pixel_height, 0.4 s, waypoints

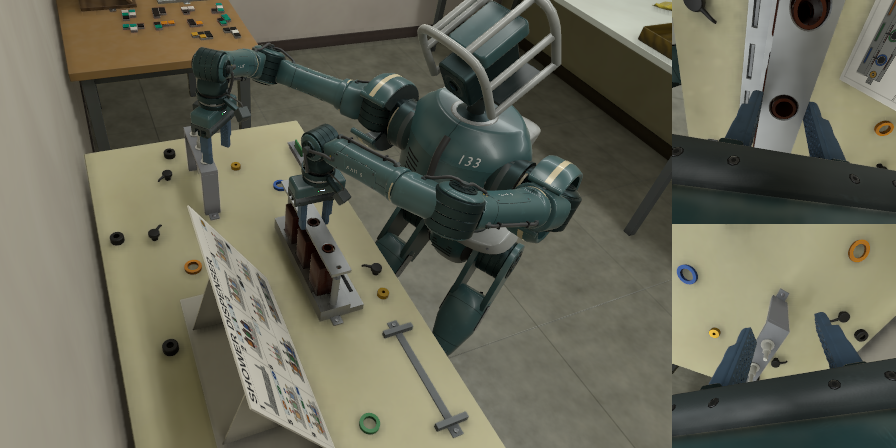R -200 764 1010, 0 100 0, -40 0 -92, 62. L 28 836 875, 0 100 -1, -92 0 -39, 43. Base. Camera 995, 6 69 72, 100 -9 0

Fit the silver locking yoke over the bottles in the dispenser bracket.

R216149231 L313222149500500500490 B500500500
